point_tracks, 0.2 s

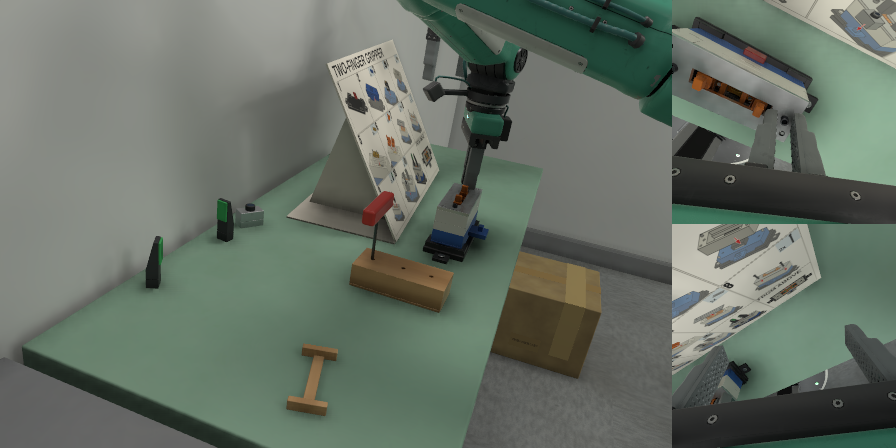R 217 -300 1186, -11 91 41, 67 -23 71, 110. L 226 -76 1020, -12 91 41, 8 -40 91, 14. Camera 1217, 12 -91 -41
0: (456.6, 7.2, 1.137)
1: (426.3, 73.0, 1.140)
2: (461.7, 69.5, 1.232)
10: (483.5, 109.3, 0.972)
11: (466.9, 175.4, 1.036)
12: (469.3, 182.0, 1.005)

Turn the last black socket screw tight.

0: (456.5, 7.3, 1.137)
1: (426.3, 73.1, 1.140)
2: (461.7, 69.5, 1.232)
10: (483.4, 109.0, 0.971)
11: (462.3, 174.7, 1.034)
12: (474.1, 181.9, 1.007)
